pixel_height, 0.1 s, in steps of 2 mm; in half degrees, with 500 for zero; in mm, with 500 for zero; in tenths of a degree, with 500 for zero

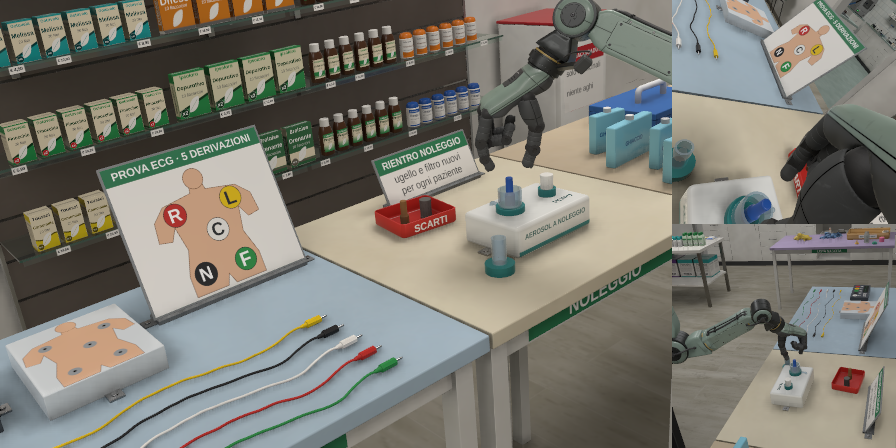R 253 436 1311, -1 100 0, -100 -1 8, 28, tips 19 24 149, 20 90 150, 8 52 87, -14 48 78. Base. Camera 1452, -5 37 93, 99 12 0

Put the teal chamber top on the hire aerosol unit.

R508157509499497499514t500490500i500509500m501500502r500500501 B500500500
